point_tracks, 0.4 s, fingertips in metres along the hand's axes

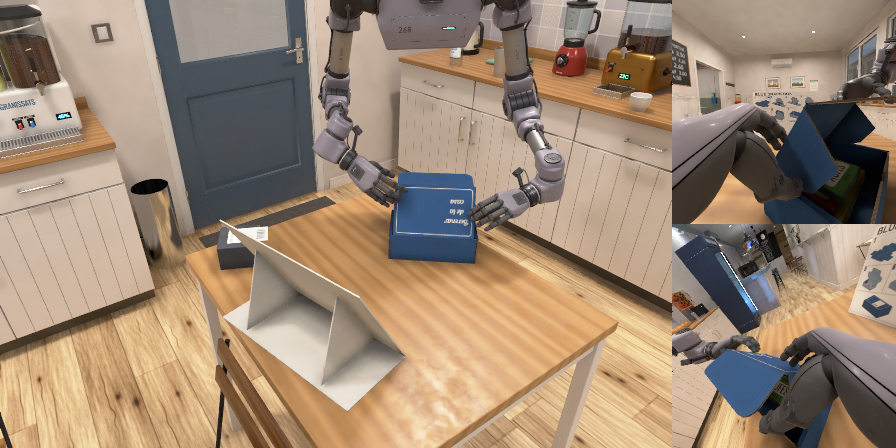R 171 -116 1385, 84 30 46, 22 58 -78, 80, tips 15 -1 125, 25 94 126, 5 95 125, -15 95 122, -38 94 107. L 393 -21 1351, -74 53 41, 51 5 86, 50, tips 15 -14 124, 23 -79 125, 5 -79 125, -14 -79 121, -35 -80 109. Base. Camera 810, -4 -86 -51
0: (360.9, 167.5, 1.330)
1: (389.6, 173.6, 1.424)
2: (400.8, 191.6, 1.345)
3 thumb: (0.015, -0.001, 0.125)
4 index: (0.025, 0.094, 0.126)
5 middle: (0.005, 0.095, 0.125)
6 ring: (-0.015, 0.095, 0.122)
7 little: (-0.038, 0.094, 0.107)
10: (514.4, 191.4, 1.303)
11: (479.1, 216.3, 1.381)
12: (472.6, 214.6, 1.321)
13 thumb: (0.015, -0.014, 0.124)
14 index: (0.023, -0.079, 0.125)
15 middle: (0.005, -0.079, 0.125)
16 ring: (-0.014, -0.079, 0.121)
17 little: (-0.035, -0.080, 0.109)
base: (0.000, 0.000, 0.000)

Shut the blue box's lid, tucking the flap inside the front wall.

0: (376.6, 170.8, 1.315)
1: (404.1, 171.3, 1.413)
2: (417.6, 194.9, 1.333)
3 thumb: (0.015, -0.006, 0.125)
4 index: (0.026, 0.100, 0.126)
5 middle: (0.005, 0.100, 0.125)
6 ring: (-0.015, 0.101, 0.122)
7 little: (-0.039, 0.097, 0.106)
10: (514.3, 191.5, 1.303)
11: (479.0, 216.3, 1.381)
12: (472.6, 214.7, 1.322)
13 thumb: (0.016, -0.015, 0.124)
14 index: (0.023, -0.077, 0.125)
15 middle: (0.005, -0.078, 0.125)
